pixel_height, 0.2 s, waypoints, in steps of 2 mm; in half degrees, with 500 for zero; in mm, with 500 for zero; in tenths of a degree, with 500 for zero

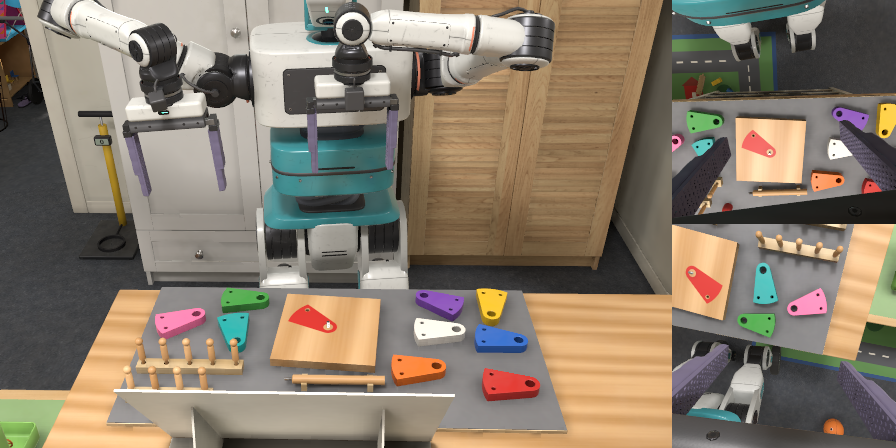R -285 593 1081, 7 100 -1, -100 7 0, 128. L 23 576 1128, 0 100 0, 100 0 9, 128. Base. Camera 1681, -1 53 85, 100 1 0

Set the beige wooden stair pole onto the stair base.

R189185544498513490500 L351162553 B500500500
